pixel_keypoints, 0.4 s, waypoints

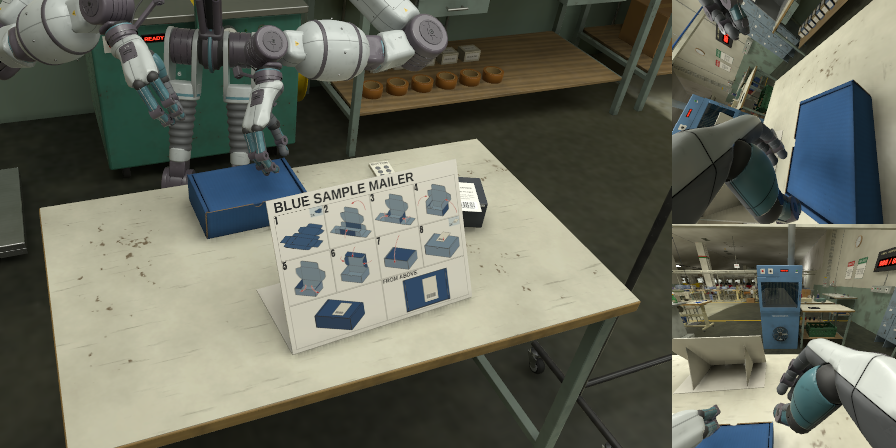R -332 -234 1408, 46 70 54, 11 56 -82, 14, tips 21 41 153, 30 75 154, 6 76 154. L -140 -154 1579, 35 82 45, 34 -56 76, 64, tips 22 -16 153, 30 -101 155, 6 -100 154. Base. Camera 1019, 8 -78 -62

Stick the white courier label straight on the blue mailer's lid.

R312292560349356544349360552t501510497i500493499m500496499 L473332512492380521486407532t500493500i500508500m500508500 B500500500
